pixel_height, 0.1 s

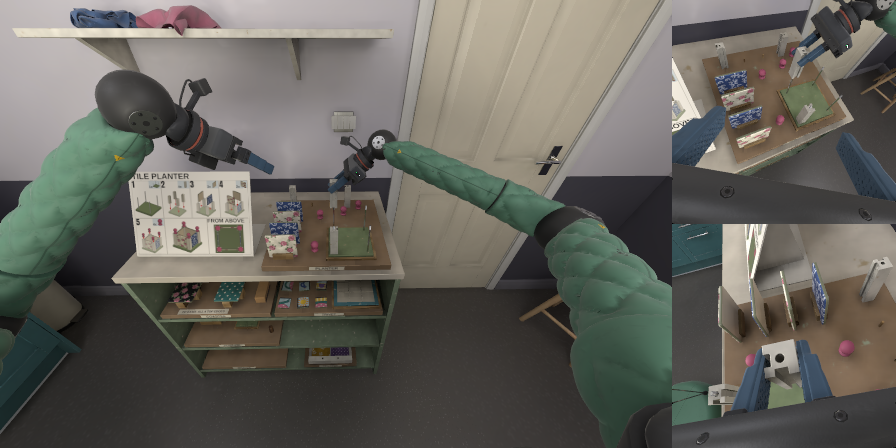R -12 391 716, -73 68 -1, -2 0 100, 26. L -193 212 498, 42 66 62, 84 -2 -54, 110. Base. Camera 622, 0 61 79, 100 0 0

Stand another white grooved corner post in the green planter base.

R331187227500500500475 L247161411
